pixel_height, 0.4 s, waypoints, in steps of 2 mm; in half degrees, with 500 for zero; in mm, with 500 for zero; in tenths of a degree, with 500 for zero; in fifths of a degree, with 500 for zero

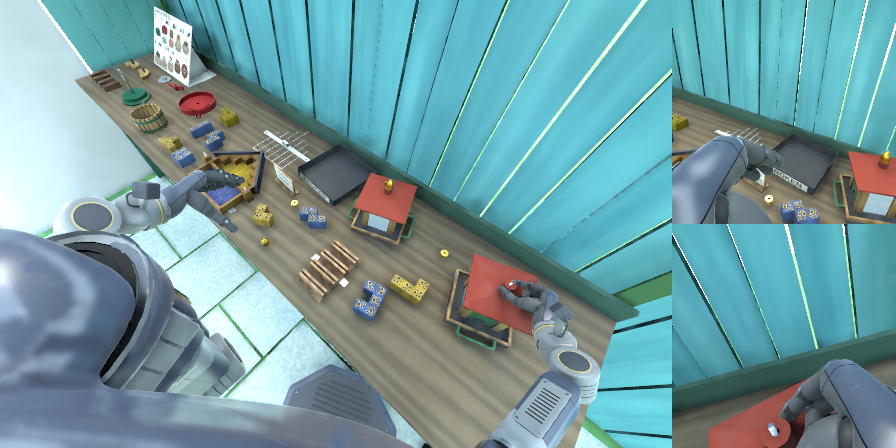R 446 654 252, -35 60 72, 90 0 44, 12, tips 15 27 124, 15 63 126, 6 45 63, -10 42 56, -22 42 51. L -215 444 357, 67 73 14, 5 14 -99, 96, tips 15 12 123, 21 -106 124, 4 -106 125, -13 -107 122, -28 -104 102. Base. Head 19 56. Camera 1650, 0 83 56, 100 0 0

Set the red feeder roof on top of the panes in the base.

R509286498500500500508t500493500i500508500m500500501r500500501l500500500 L234202603 B500500500
